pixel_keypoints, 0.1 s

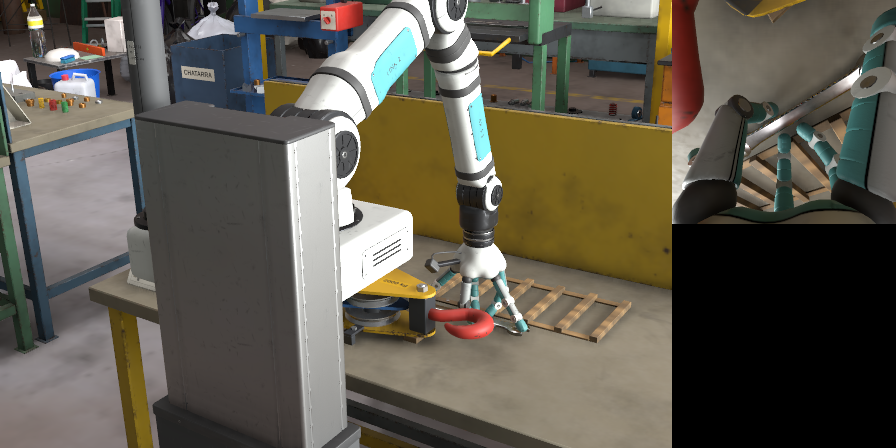R 280 174 1810, 4 93 36, 58 -31 75, 34, tips 0 -25 146, 112 -37 130, 15 21 147, -14 21 147, -111 -36 131. Base. Camera 833, -4 -93 -35

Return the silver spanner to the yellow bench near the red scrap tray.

R641547501635638502647623499t500500500i500500500m500500500r500500500l499499499 B500500500
